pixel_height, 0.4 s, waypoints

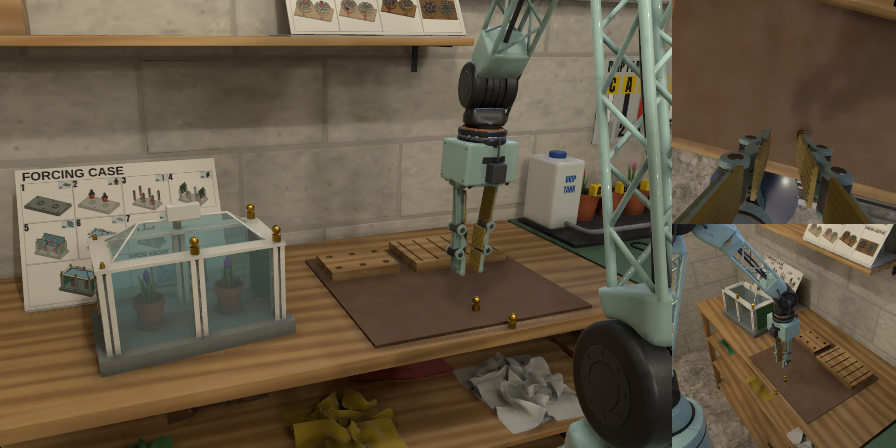R 265 429 1060, -3 100 -2, 90 3 44, 32. Camera 550, 0 32 95, 100 -1 0

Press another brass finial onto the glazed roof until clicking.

R478278078501500497500
